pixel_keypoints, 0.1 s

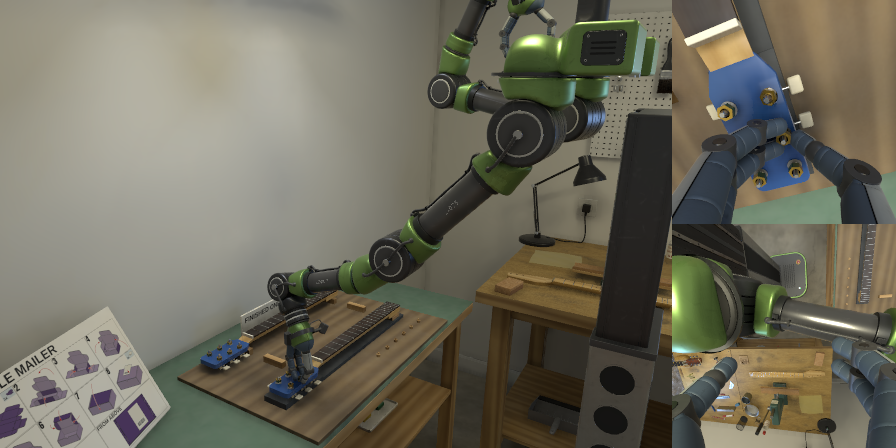R 504 -461 1384, 11 98 14, -83 2 56, 90, tips 0 -54 146, 12 53 147, -12 53 147. L -92 393 1369, -1 96 29, 53 24 -81, 3, tips 0 14 145, 12 -6 146, -12 -6 145. Base. Camera 1672, 1 -96 -27

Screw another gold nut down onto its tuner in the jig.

R687165500714229498668243501t500500500i500500500m500500500 L463661500463726501464721498t500494498i500502498m500501499 B500500500
